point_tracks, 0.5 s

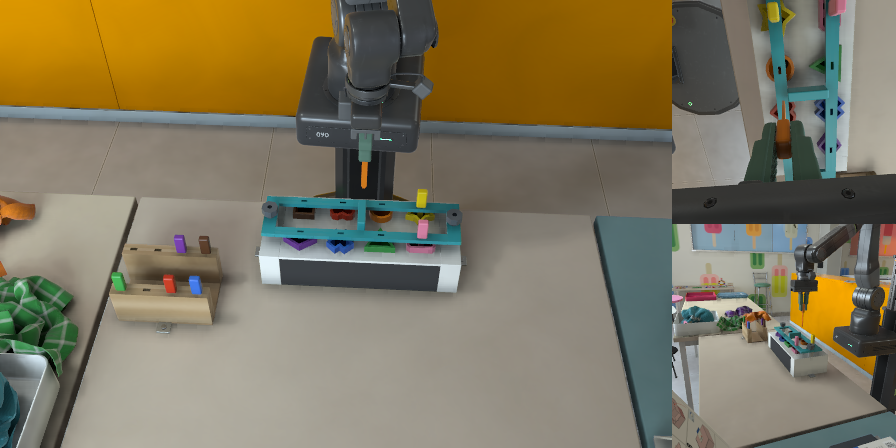R 49 -124 1310, 0 67 74, -6 74 -67, 11. Base. Camera 1125, 0 -67 -74
0: (366.5, 93.0, 1.221)
1: (364.6, 143.3, 1.320)
2: (364.0, 155.8, 1.299)
base: (0.000, 0.000, 0.000)

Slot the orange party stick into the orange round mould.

0: (380.2, 107.8, 1.247)
1: (378.0, 156.8, 1.345)
2: (377.6, 167.6, 1.327)
